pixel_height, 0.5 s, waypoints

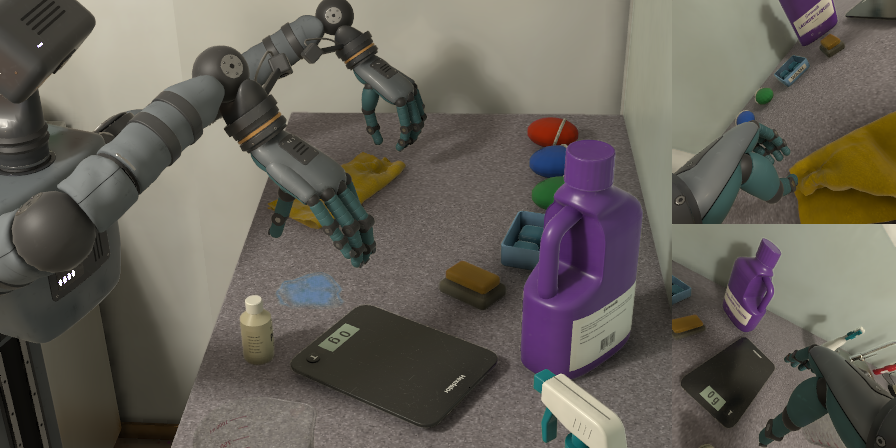R -48 665 1115, 0 100 0, 90 0 -44, 96, tips 15 -12 123, 21 106 124, 4 106 125, -13 107 122, -28 104 102. L 52 816 1674, 1 100 -1, -85 2 53, 28, tips 15 -25 124, 21 -69 125, 4 -68 125, -12 -69 122, -27 -71 109. Camera 879, -2 50 86, 100 5 0

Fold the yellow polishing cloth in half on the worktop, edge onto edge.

R319237214500500500500 L396136068500500500501t500500500i500500500m500500499r500500500l500500501
